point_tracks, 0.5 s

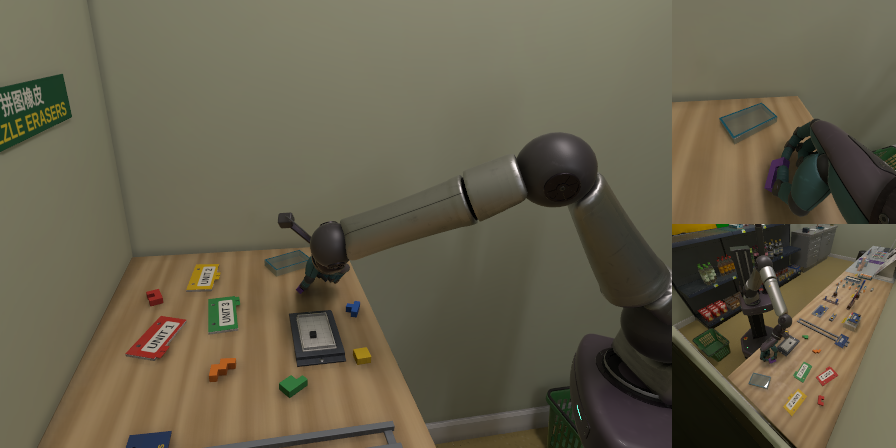R -60 128 924, -43 71 56, 41 -40 82, 2, tips 17 34 106, 19 57 108, 6 45 63, -10 43 56, -22 42 51. Base. Camera 512, 4 -91 -41
0: (330.9, 244.1, 0.856)
1: (305.4, 283.9, 0.915)
2: (310.1, 278.7, 0.933)
3: (0.017, 0.034, 0.106)
4: (0.019, 0.057, 0.108)
5: (0.006, 0.045, 0.063)
6: (-0.010, 0.043, 0.056)
7: (-0.022, 0.042, 0.051)
base: (0.000, 0.000, 0.000)

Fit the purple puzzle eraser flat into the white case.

0: (341.4, 257.4, 0.864)
1: (304.1, 286.1, 0.922)
2: (308.2, 281.5, 0.939)
3: (0.018, 0.041, 0.102)
4: (0.020, 0.049, 0.104)
5: (0.007, 0.045, 0.063)
7: (-0.021, 0.042, 0.050)
